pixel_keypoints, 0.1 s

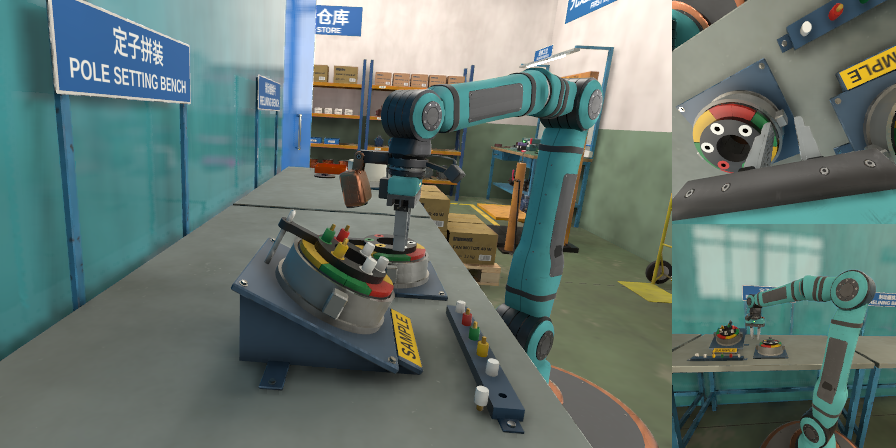R 118 32 813, -6 97 23, -27 21 -94, 30. Base. Camera 321, 6 -97 -23

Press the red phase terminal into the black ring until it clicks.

R596441433592540435585550435 B500500500
